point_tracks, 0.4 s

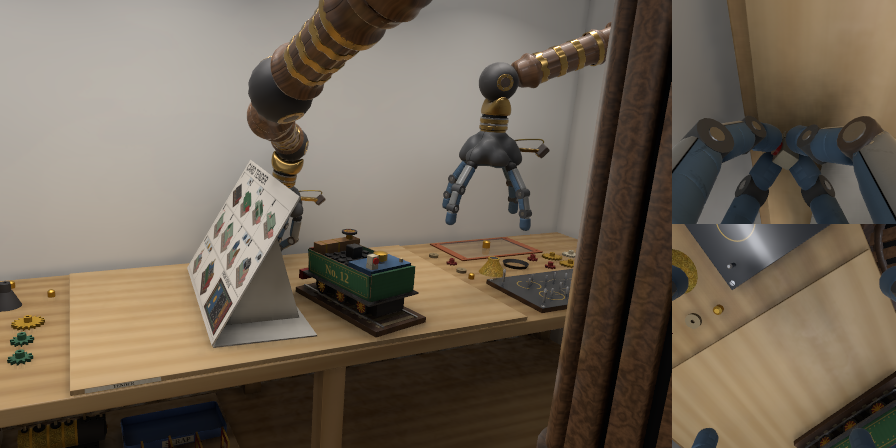R 330 -27 1290, -5 97 25, -79 12 -60, 195, tips 0 -107 179, 107 0 179, 0 107 179, -107 0 179. L -171 61 1475, -23 89 39, 89 35 -28, 13, tips 0 16 177, 17 0 178, -1 -16 178, -18 1 179. Base. Camera 479, 5 -97 -25
0: (488.8, 157.6, 1.259)
1: (512.2, 206.1, 1.354)
2: (450.3, 216.4, 1.226)
3: (0.000, -0.107, 0.179)
4: (0.107, 0.000, 0.179)
5: (0.000, 0.107, 0.179)
6: (-0.107, 0.000, 0.179)
10: (277.2, 204.4, 1.429)
11: (273.7, 249.3, 1.471)
12: (262.6, 244.6, 1.480)
13: (0.000, 0.016, 0.177)
14: (0.017, 0.000, 0.178)
15: (-0.001, -0.016, 0.178)
16: (-0.018, 0.001, 0.179)
base: (0.000, 0.000, 0.000)

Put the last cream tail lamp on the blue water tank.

0: (488.9, 157.5, 1.259)
1: (512.3, 206.0, 1.353)
2: (450.5, 216.3, 1.225)
3: (0.000, -0.108, 0.178)
10: (296.6, 201.8, 1.392)
11: (293.5, 248.1, 1.431)
12: (287.5, 245.2, 1.441)
13: (0.000, 0.011, 0.175)
14: (0.008, -0.002, 0.174)
15: (-0.001, -0.009, 0.174)
16: (-0.008, 0.002, 0.174)
